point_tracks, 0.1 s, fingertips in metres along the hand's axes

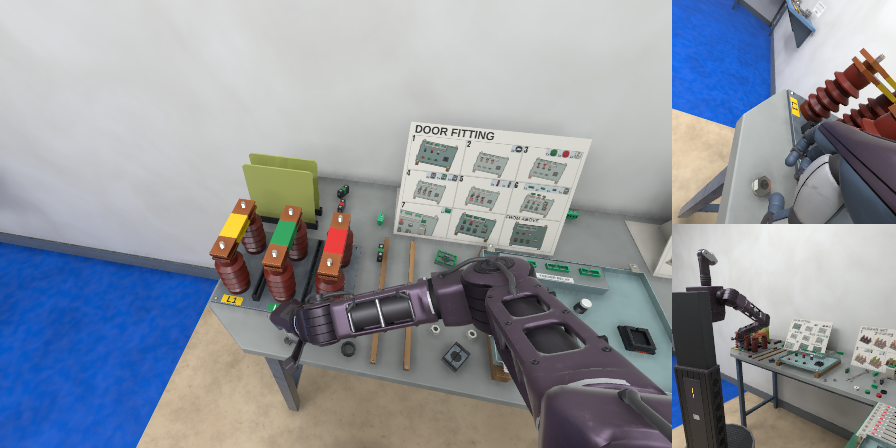R -101 235 694, 0 66 75, -77 -48 42, 19, tips 13 18 91, 14 61 92, 5 37 63, -8 34 56, -17 33 50. Base. Head -9 49. Camera 713, 0 -66 -75
0: (280.1, 307.1, 0.604)
1: (293.9, 339.5, 0.685)
2: (280.9, 328.2, 0.702)
3 thumb: (0.013, 0.018, 0.091)
4 index: (0.014, 0.061, 0.092)
5 middle: (0.005, 0.037, 0.063)
6 ring: (-0.008, 0.034, 0.056)
7 little: (-0.017, 0.033, 0.050)
base: (0.000, 0.000, 0.000)
head: (-0.151, 0.852)

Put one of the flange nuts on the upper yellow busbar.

0: (280.3, 307.8, 0.606)
1: (294.1, 340.0, 0.688)
2: (281.1, 328.6, 0.704)
3 thumb: (0.014, 0.018, 0.090)
4 index: (0.014, 0.060, 0.092)
5 middle: (0.005, 0.036, 0.062)
7 little: (-0.018, 0.033, 0.050)
